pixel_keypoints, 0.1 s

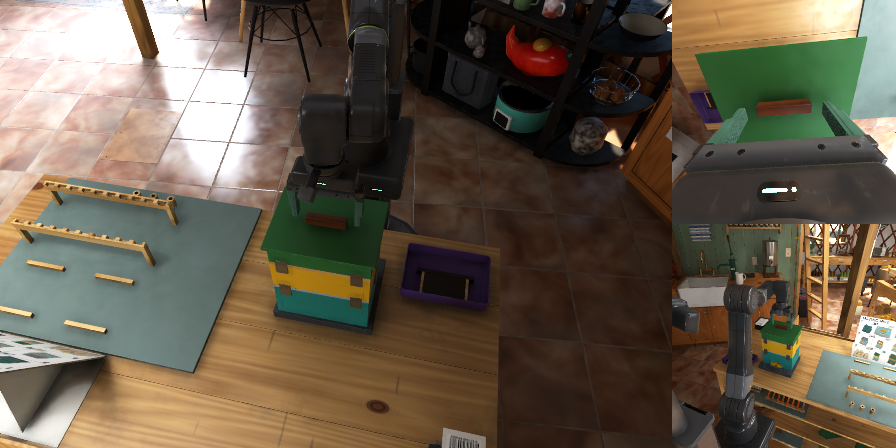R -17 -19 940, 1 63 77, -98 -16 15, 110. Base. Camera 1893, -1 -64 -77

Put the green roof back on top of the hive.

R488384470 B500500500
